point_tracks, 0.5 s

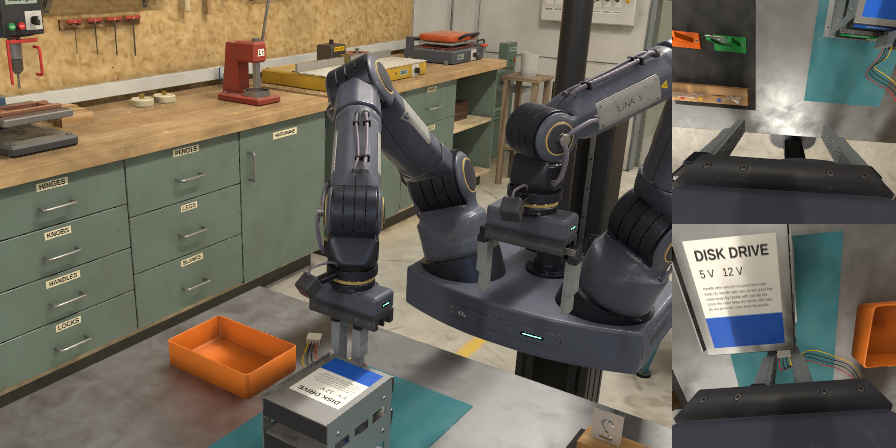R 18 196 1084, -3 95 32, -80 -21 56, 20. L 258 94 1050, -1 94 34, -80 -21 57, 110. Base. Camera 645, 1 -94 -33
0: (350.6, 283.0, 1.046)
1: (359.2, 365.5, 1.073)
2: (336.5, 356.7, 1.095)
10: (531.6, 208.3, 1.009)
11: (480.3, 279.2, 1.086)
12: (569.1, 304.1, 1.013)
base: (0.000, 0.000, 0.000)

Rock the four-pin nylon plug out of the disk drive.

0: (354.9, 282.0, 1.049)
1: (358.0, 361.4, 1.084)
2: (347.0, 356.6, 1.096)
10: (531.7, 208.0, 1.010)
11: (480.3, 278.9, 1.087)
12: (569.1, 303.9, 1.013)
